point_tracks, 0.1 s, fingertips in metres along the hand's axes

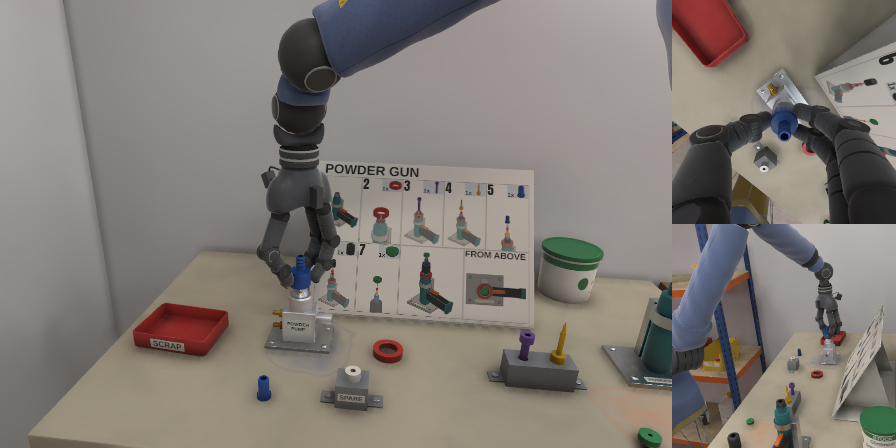R -60 77 762, -3 94 35, 74 -22 64, 24, tips 0 -26 176, 15 20 178, -15 21 178. Base. Camera 468, 3 -94 -35
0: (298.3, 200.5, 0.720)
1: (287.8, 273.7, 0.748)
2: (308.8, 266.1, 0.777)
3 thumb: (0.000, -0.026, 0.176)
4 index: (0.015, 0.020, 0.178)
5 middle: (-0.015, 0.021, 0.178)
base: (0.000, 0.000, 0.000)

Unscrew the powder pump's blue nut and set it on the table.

0: (298.6, 200.5, 0.719)
1: (294.0, 273.4, 0.749)
2: (303.0, 266.4, 0.774)
3 thumb: (0.000, 0.000, 0.165)
4 index: (0.015, 0.000, 0.169)
5 middle: (-0.015, -0.002, 0.169)
